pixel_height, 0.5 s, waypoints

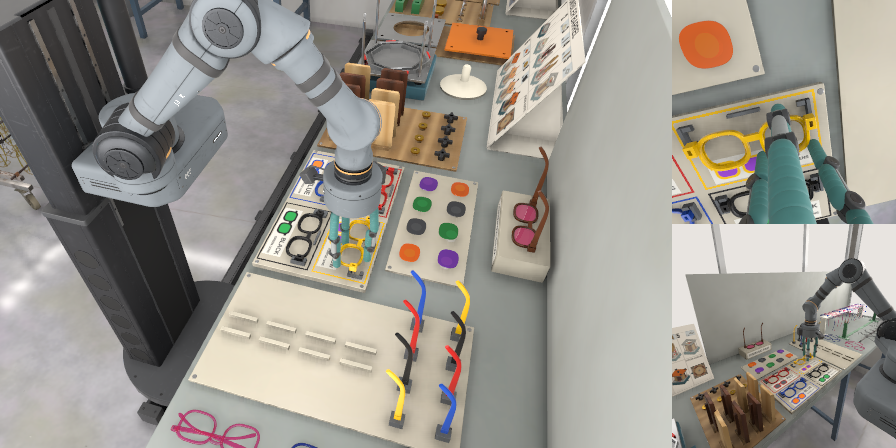R 28 730 638, -1 100 -1, 24 -1 -97, 55. Camera 768, 0 72 70, 100 0 0

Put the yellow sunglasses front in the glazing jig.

R352249038500500499496
